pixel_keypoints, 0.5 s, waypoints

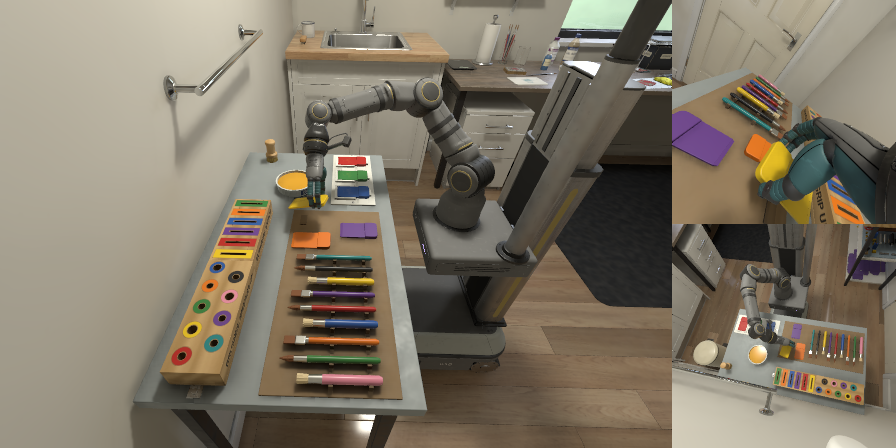R -44 -66 818, 8 86 50, -22 51 -83, 51, tips 12 7 105, 20 71 105, 5 71 105. Base. Camera 577, 1 -75 -66

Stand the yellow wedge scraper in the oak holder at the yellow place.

R442379493463449421447454437t501517498i500492500m500491499 B500500500
